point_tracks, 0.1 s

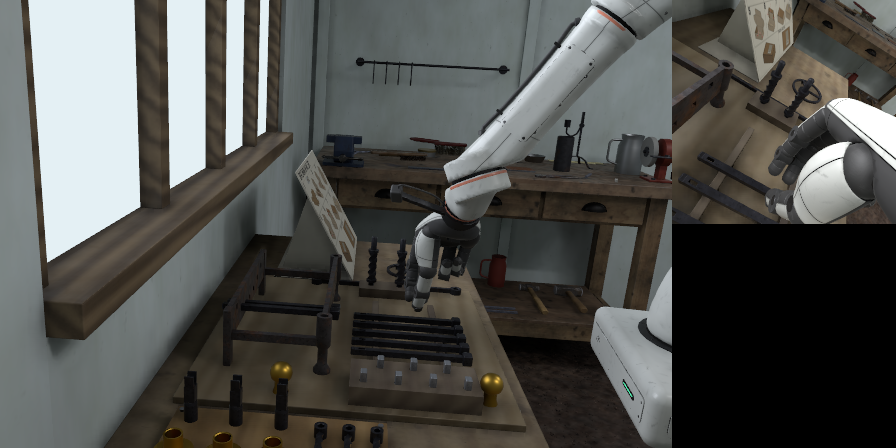R 151 134 1110, -19 95 25, 6 -24 97, 15, tips 21 48 176, 33 84 178, 9 84 178, -14 57 93, -30 55 85. Base. Camera 481, 5 -97 -26
0: (432.3, 234.0, 1.080)
1: (417.8, 298.9, 1.093)
2: (416.3, 292.1, 1.127)
3: (0.021, 0.048, 0.176)
4: (0.033, 0.084, 0.178)
5: (0.009, 0.084, 0.178)
6: (-0.014, 0.057, 0.093)
7: (-0.030, 0.055, 0.085)
base: (0.000, 0.000, 0.000)

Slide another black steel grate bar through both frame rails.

0: (437.1, 238.1, 1.083)
1: (422.5, 302.7, 1.098)
2: (421.1, 295.5, 1.131)
3: (0.022, 0.048, 0.176)
7: (-0.029, 0.055, 0.085)
